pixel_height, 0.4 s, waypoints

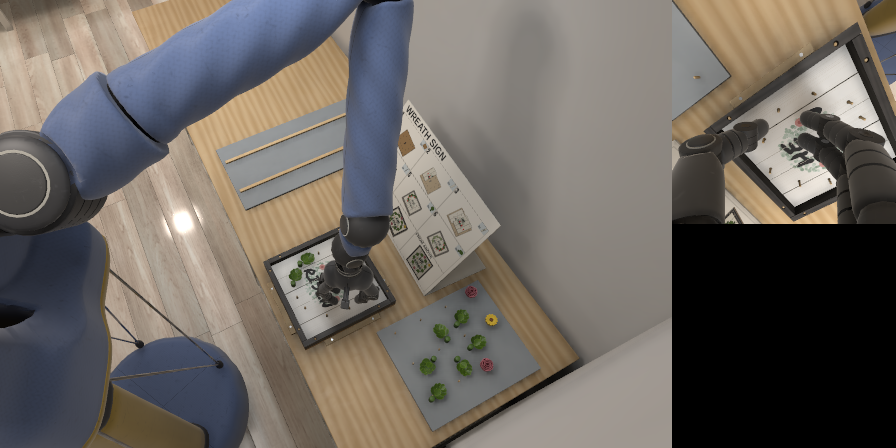R 10 1114 435, -2 100 1, -98 -2 18, 37, tips 0 -31 176, 15 29 178, -15 29 178. Base. Camera 1187, -1 87 50, 100 2 0

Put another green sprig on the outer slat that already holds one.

R406313072501518501501t500500500i500500500m500500500 B500500500
